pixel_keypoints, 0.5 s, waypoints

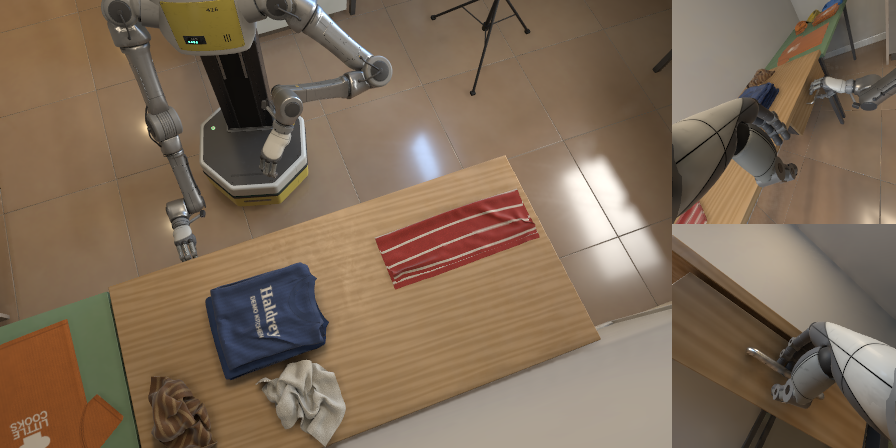R -513 142 1805, 31 94 11, 14 7 -99, 27, tips 15 28 134, 24 71 135, 7 71 135, -11 72 131. L -215 -203 1667, -4 40 92, 43 -82 38, 40, tips 14 -23 134, 25 -79 135, 6 -79 135, -12 -79 131. Base. Camera 2459, 0 -33 -94

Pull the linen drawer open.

R349510500361555496359558503t500505500i500490500m500491500r500490500 L433380500441397501431421499t500500500i500500500m500500500r500500500 B500500500
